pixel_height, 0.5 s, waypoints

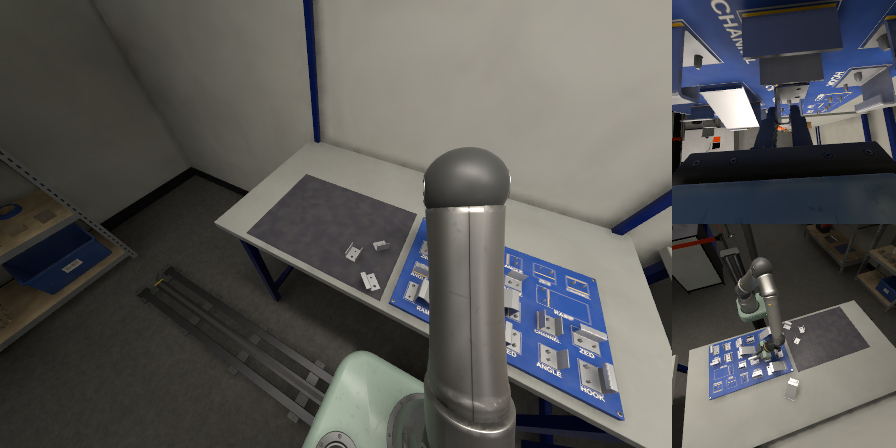R 452 600 338, 70 60 -39, 49 0 87, 15. Base. Camera 660, 0 77 64, 100 0 0

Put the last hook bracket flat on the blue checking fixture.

R482266047500500500492 B500500500
